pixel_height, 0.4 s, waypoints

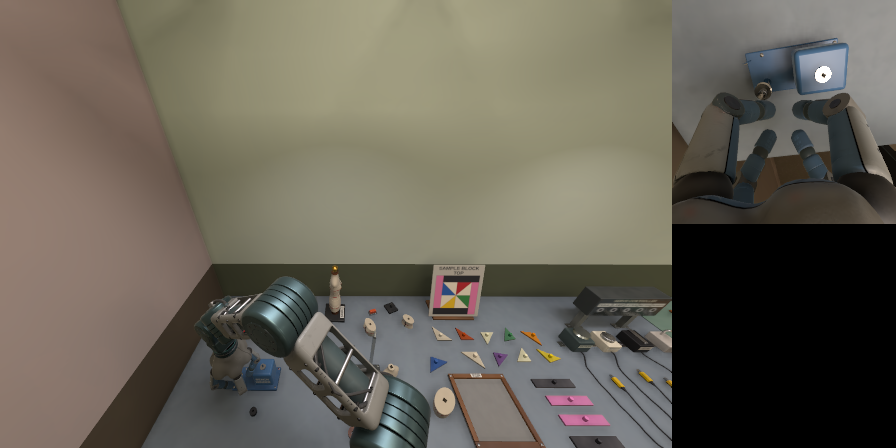R -296 755 351, 0 100 0, 59 0 -81, 35, tips 0 -27 157, 27 0 158, 0 27 157, -27 0 158. Base. Camera 868, 0 51 86, 100 0 0

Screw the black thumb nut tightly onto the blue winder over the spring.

R249401064500500500499t500501500i499500500m500500500r501500500 B500500500
